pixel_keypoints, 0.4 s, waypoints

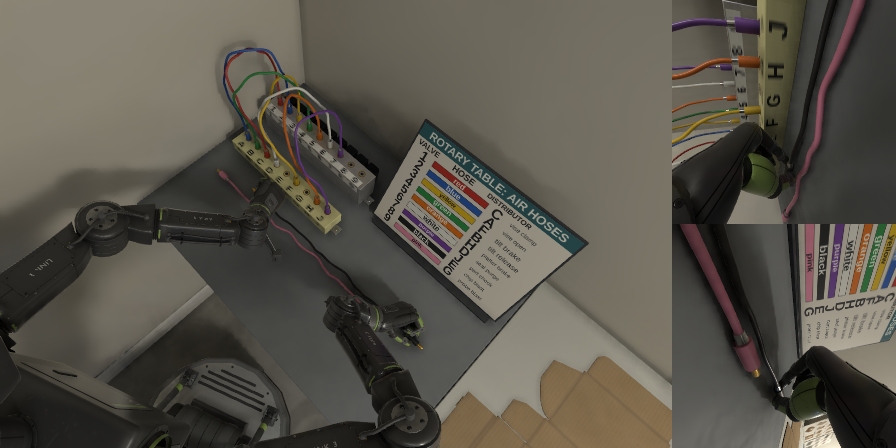R 178 268 1003, 50 76 41, 72 -63 29, 3, tips 15 34 125, 15 60 127, 6 44 75, -10 40 66, -21 39 60. L -204 -77 1156, -50 -21 84, -74 61 -29, 3, tips 15 -33 125, 15 -59 127, 6 -43 74, -10 -40 66, -22 -39 60. Base. Camera 1034, 1 -42 -91

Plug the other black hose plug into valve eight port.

R550614495571670496575662494t505538479i508460476m500500495r500500495l501500496 L443469493423460495428455493t505461480i508539476m500500495r500500496l501499495 B500500500
